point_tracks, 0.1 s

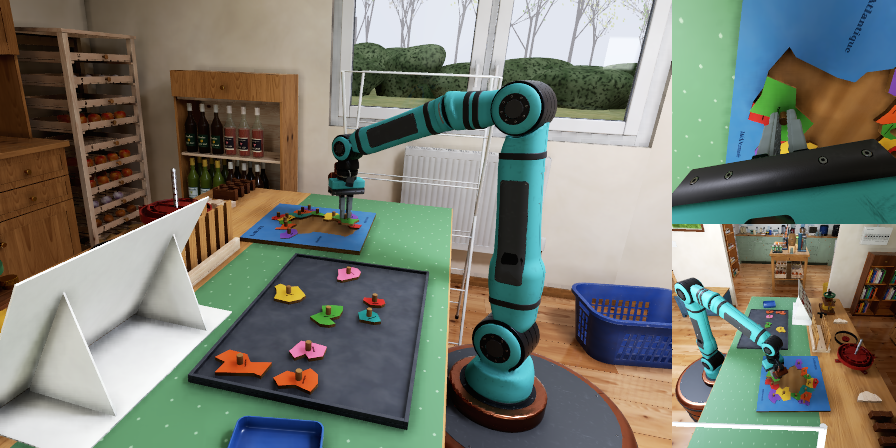R 31 -33 1484, -4 94 34, -95 7 -30, 10. Camera 527, 4 -94 -33
0: (345.8, 178.1, 1.443)
1: (348.4, 212.9, 1.488)
2: (339.8, 213.5, 1.479)

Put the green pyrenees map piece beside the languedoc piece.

0: (345.7, 178.4, 1.442)
1: (346.9, 213.3, 1.486)
2: (341.1, 213.7, 1.479)
